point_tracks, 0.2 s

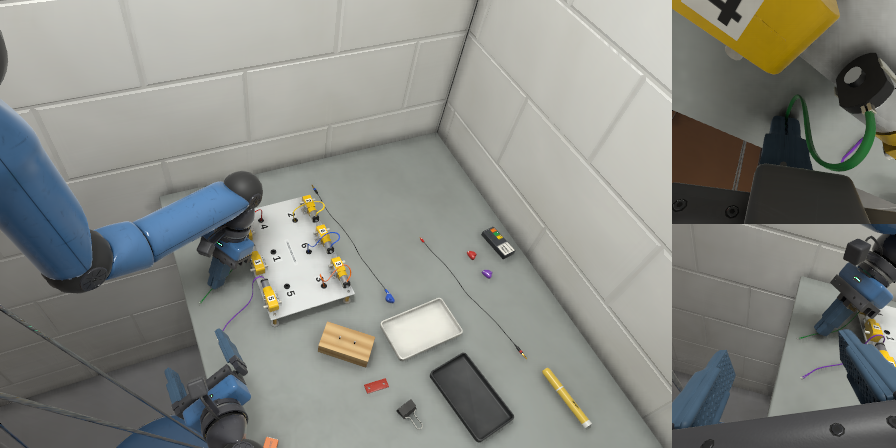R -233 225 895, -47 -50 73, 79 -61 8, 94. L -249 117 1104, -33 80 50, 79 52 -33, 1. Base. Camera 983, 8 -61 -79
0: (218.8, 410.4, 0.808)
1: (169.8, 377.8, 0.891)
2: (224.2, 335.1, 0.900)
10: (228.9, 233.7, 1.044)
11: (219.2, 282.3, 1.100)
12: (211.9, 276.6, 1.107)
base: (0.000, 0.000, 0.000)

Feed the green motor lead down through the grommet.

10: (228.5, 226.7, 1.026)
11: (219.3, 275.8, 1.085)
12: (212.2, 270.5, 1.091)
